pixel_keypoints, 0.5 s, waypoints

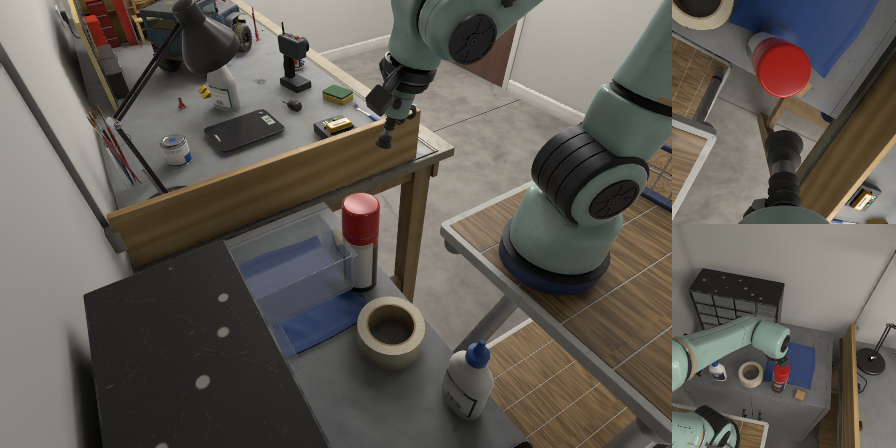R 70 -119 610, -20 70 69, -95 -31 4, 40. Camera 647, -5 -72 -69

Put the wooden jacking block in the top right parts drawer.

R506367791522455746492447757
